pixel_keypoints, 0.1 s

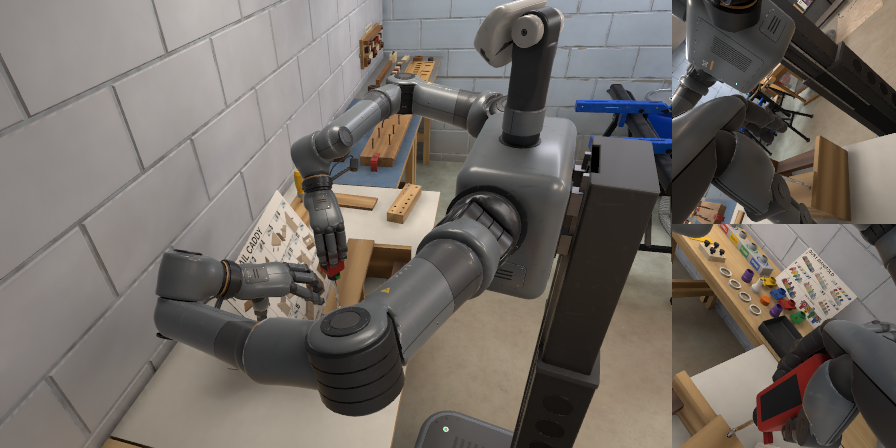R 2 62 951, 12 87 48, 14 46 -88, 31, tips -5 19 120, 25 61 123, 6 72 124, -14 67 122. L -86 155 835, 25 56 79, -91 41 1, 96, tips 16 10 123, 29 -103 124, 6 -103 125, -18 -103 121. Base. Camera 892, -8 -82 -57

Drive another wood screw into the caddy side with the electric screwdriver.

R492469503497536497499550511t521551480i498476488m500480493r501491497 L428578501426640501479604501t500500500i500500501m500500500r500500500 B500500500
